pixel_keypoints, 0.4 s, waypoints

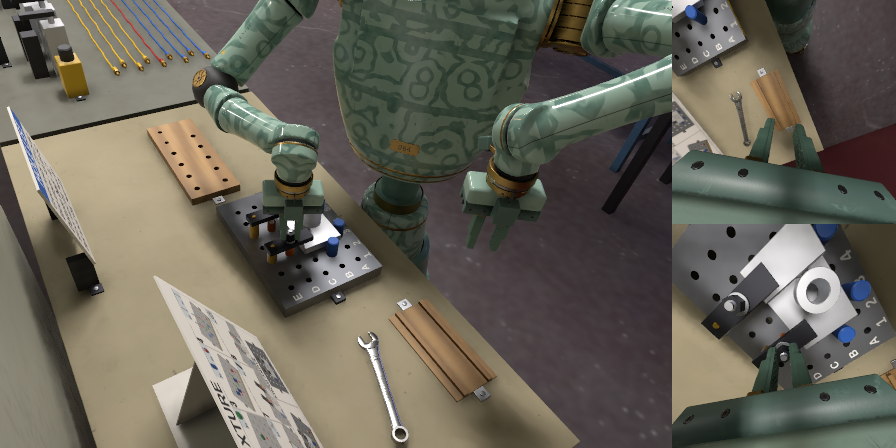R -91 17 1023, -11 70 71, 99 -1 16, 16. L 238 27 830, -9 71 70, 99 12 1, 27. Base. Camera 1681, 10 -71 -69

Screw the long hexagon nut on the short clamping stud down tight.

R456443500450505509458517490 L669439500
